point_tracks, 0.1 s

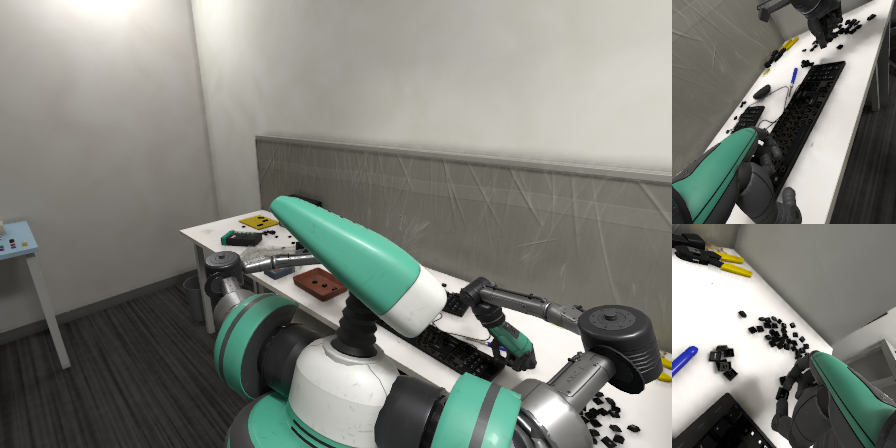R 446 367 886, 1 94 33, 82 18 -54, 4, tips 18 33 107, 19 59 107, 7 45 65, -10 43 57, -21 41 52. L 124 276 1082, 2 95 32, -99 6 -14, 27, tips 17 -18 107, 17 -75 108, 6 -43 74, -10 -40 66, -21 -39 59. Base. Camera 702, -1 -94 -33
0: (517.6, 327.3, 0.846)
1: (504.8, 365.2, 0.892)
2: (515.0, 368.9, 0.880)
3: (0.018, 0.033, 0.107)
4: (0.019, 0.059, 0.107)
5: (0.007, 0.045, 0.065)
6: (-0.010, 0.043, 0.057)
7: (-0.021, 0.041, 0.052)
10: (375.7, 277.1, 1.044)
11: (367.6, 312.5, 1.079)
12: (382.2, 311.0, 1.086)
13: (0.017, -0.018, 0.107)
14: (0.017, -0.075, 0.108)
15: (0.006, -0.043, 0.074)
16: (-0.010, -0.040, 0.066)
17: (-0.021, -0.039, 0.059)
base: (0.000, 0.000, 0.000)

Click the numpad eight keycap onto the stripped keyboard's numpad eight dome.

0: (499.0, 326.2, 0.888)
1: (487.7, 361.0, 0.938)
2: (495.1, 365.0, 0.925)
3: (0.019, 0.037, 0.104)
4: (0.019, 0.055, 0.105)
5: (0.007, 0.044, 0.065)
6: (-0.010, 0.042, 0.057)
7: (-0.021, 0.040, 0.053)
10: (375.7, 277.2, 1.044)
11: (367.5, 312.5, 1.079)
12: (382.2, 311.0, 1.085)
13: (0.016, -0.018, 0.107)
16: (-0.010, -0.041, 0.065)
